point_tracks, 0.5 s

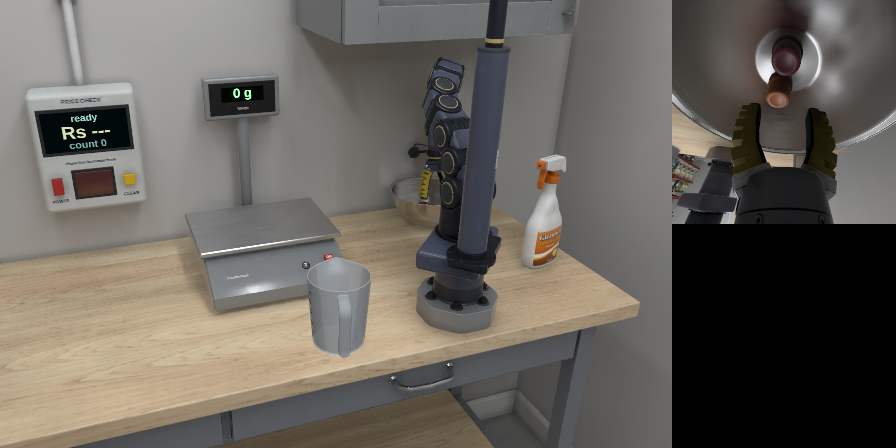R 266 -85 1708, 2 98 22, 91 -11 40, 49. Camera 721, 1 -91 -42
0: (434.1, 146.9, 1.682)
1: (422.6, 192.6, 1.694)
2: (444.4, 190.3, 1.722)

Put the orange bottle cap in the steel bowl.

0: (439.9, 121.6, 1.682)
1: (428.2, 168.3, 1.667)
2: (460.4, 164.7, 1.714)
